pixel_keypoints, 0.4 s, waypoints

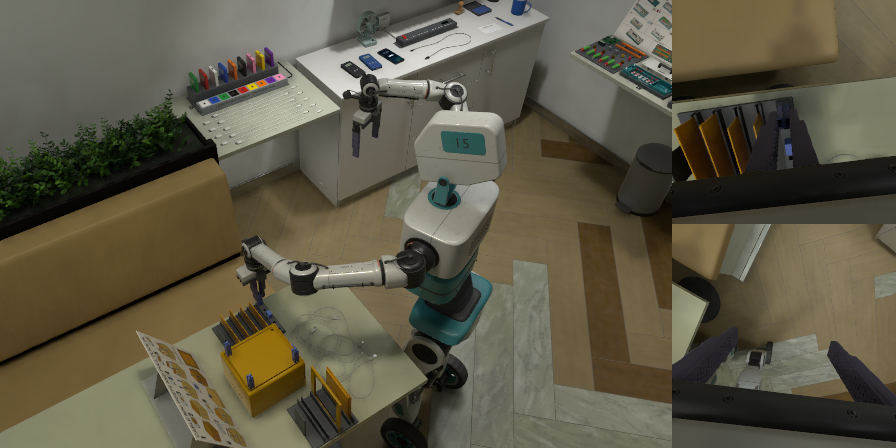R 111 -300 2381, -2 69 72, 55 -60 59, 128. L -277 254 2284, -2 69 72, 81 -41 42, 15. Base. Camera 1906, 2 -69 -72

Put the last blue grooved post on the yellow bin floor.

L423568434429600436423604438
